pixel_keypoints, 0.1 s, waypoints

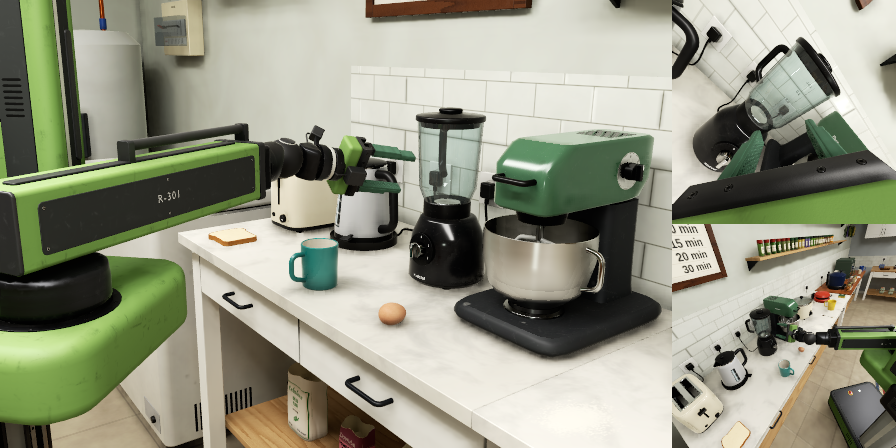R 132 -106 1346, 90 7 44, 32 -77 -54, 68. Camera 506, 0 -97 -26

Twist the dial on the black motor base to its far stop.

R511442508555474507570423507
